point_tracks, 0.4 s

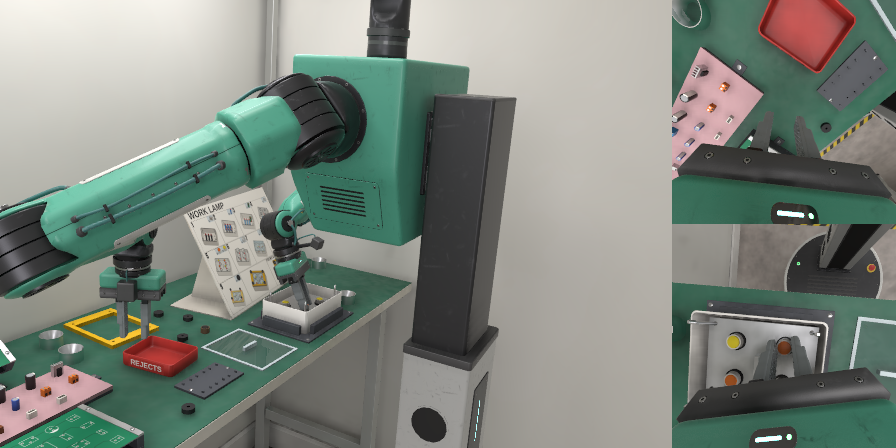R -78 199 1525, 31 94 14, -25 22 -94, 20. L -386 205 1160, -6 97 25, 100 6 1, 29. Base. Camera 635, 6 -97 -24
0: (288.9, 257.6, 1.508)
1: (306.4, 299.2, 1.544)
2: (301.8, 304.7, 1.506)
10: (132.0, 270.6, 1.130)
11: (146.5, 330.7, 1.160)
12: (120.6, 329.3, 1.159)
base: (0.000, 0.000, 0.000)

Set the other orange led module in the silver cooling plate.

0: (289.1, 259.8, 1.509)
1: (305.4, 302.8, 1.535)
2: (303.1, 305.6, 1.516)
10: (132.2, 270.6, 1.130)
11: (146.5, 330.7, 1.160)
12: (120.7, 329.3, 1.159)
